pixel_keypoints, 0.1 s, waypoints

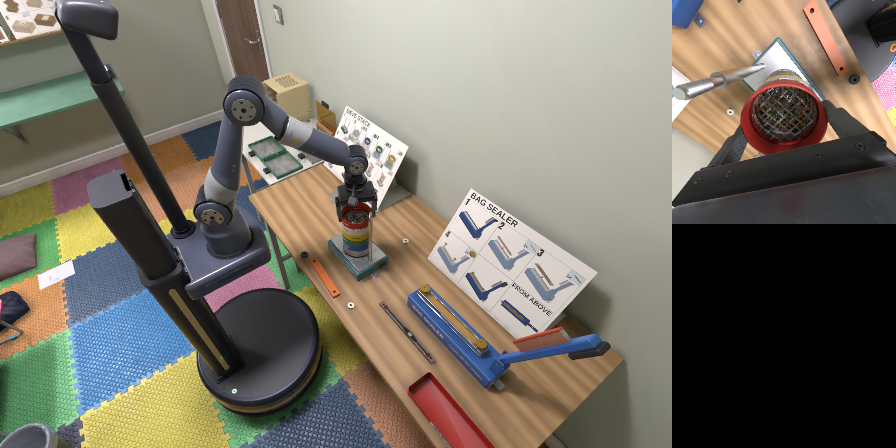R 69 -30 1178, 6 69 72, -99 15 -6, 103. Base. Camera 1051, -6 -69 -72

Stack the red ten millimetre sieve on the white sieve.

R519444500538480500500489500 B500501500
